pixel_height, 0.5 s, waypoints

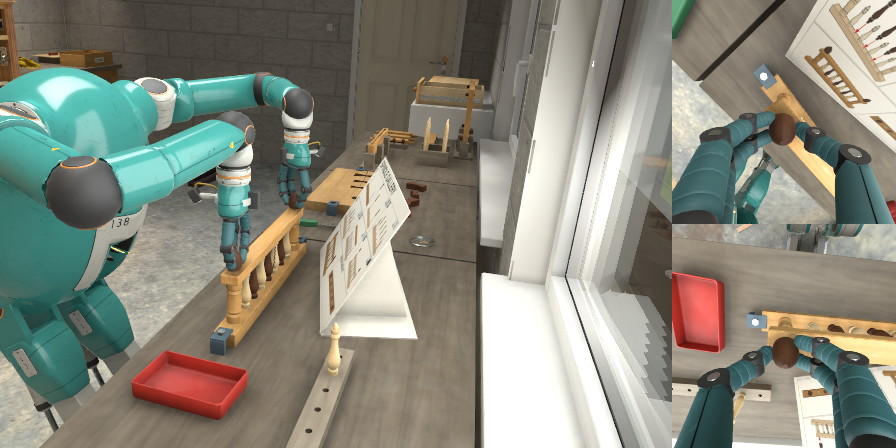R -165 435 969, 0 100 0, 8 0 100, 20, tips 0 -19 145, 12 19 146, -12 17 146. L -77 436 1339, 0 100 0, 60 0 -80, 20, tips 0 20 145, 12 -18 146, -12 -18 146. Base. Camera 594, 2 35 94, 100 -6 0

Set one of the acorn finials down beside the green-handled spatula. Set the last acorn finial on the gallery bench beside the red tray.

R234256161500364500485t500516494i500488496m500490497 L294198160499363499485t500484494i500511496m500512496 B500500500
